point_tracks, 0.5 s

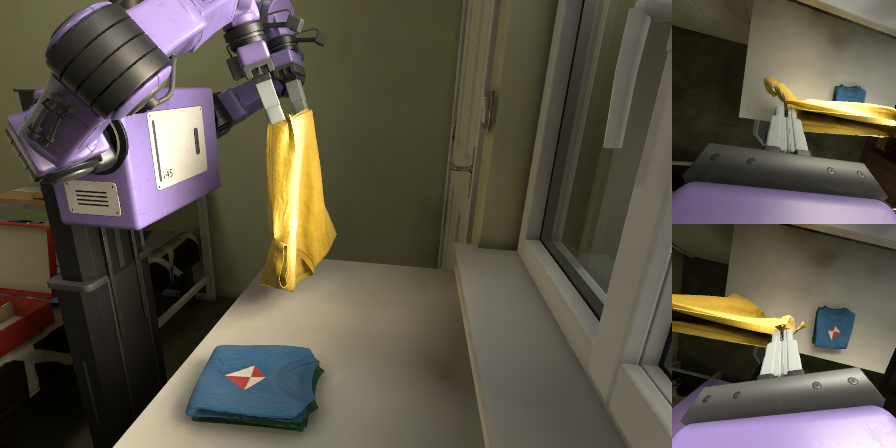R -111 -198 753, 31 87 37, 22 32 -92, 3. L -80 -264 946, 28 94 17, -17 23 -96, 3. Base. Camera 1258, 1 -94 -33
0: (248.8, 46.6, 0.709)
1: (273.9, 114.2, 0.764)
2: (274.9, 115.1, 0.743)
10: (284.2, 54.9, 0.925)
11: (298.8, 107.8, 0.935)
12: (301.3, 108.2, 0.957)
base: (0.000, 0.000, 0.000)

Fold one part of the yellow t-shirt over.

0: (248.8, 46.6, 0.709)
1: (273.9, 114.2, 0.763)
2: (274.8, 115.0, 0.744)
10: (284.3, 54.9, 0.926)
11: (298.7, 107.8, 0.935)
12: (301.6, 108.2, 0.959)
